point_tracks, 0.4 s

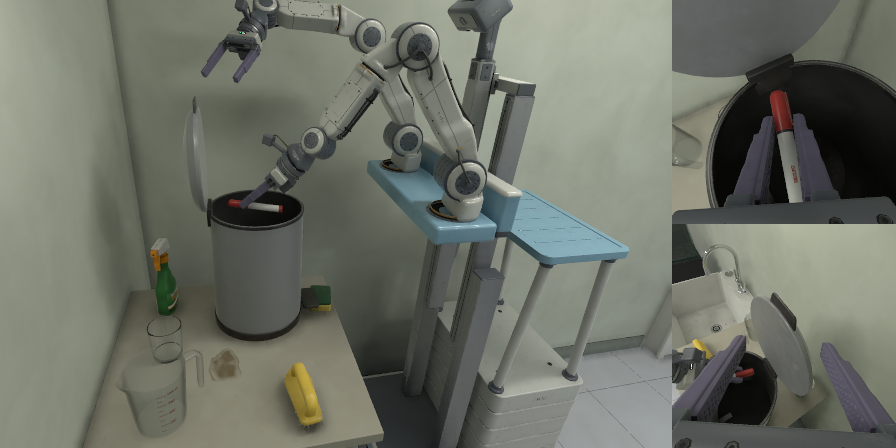R -278 -364 1009, -36 83 -42, -92 -25 30, 80. L -226 -57 1053, -76 53 37, 15 -41 90, 19. Camera 792, 6 -90 -43
0: (243.0, 41.1, 1.060)
1: (238.0, 76.1, 0.995)
2: (203.5, 70.2, 1.024)
10: (279.6, 173.2, 1.008)
11: (248.3, 197.7, 1.070)
12: (243.0, 203.3, 1.035)

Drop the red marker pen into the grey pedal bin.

0: (262.3, 40.0, 1.099)
1: (258.6, 72.9, 1.031)
2: (225.3, 69.0, 1.065)
10: (279.9, 187.6, 1.042)
11: (256.4, 207.1, 1.133)
12: (242.8, 218.6, 1.063)
